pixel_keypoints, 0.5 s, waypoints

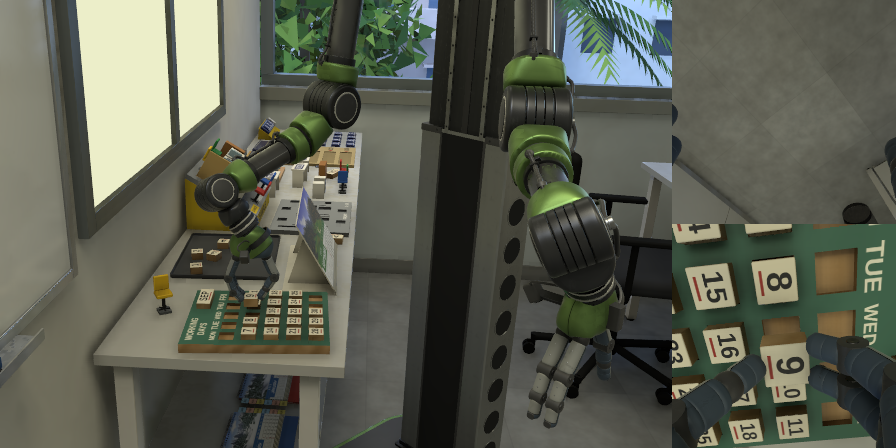R -181 149 1515, -3 94 34, -100 -3 -3, 25, tips 0 -20 145, 12 22 147, -12 22 146. L 305 211 896, -3 94 33, 74 -20 64, 126, tips 0 75 145, 12 -74 147, -12 -74 147. Base. Camera 720, 3 -94 -33

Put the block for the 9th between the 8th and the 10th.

R415533502423611501409610501t500510496i500490497m500492498 L750618500 B500500500
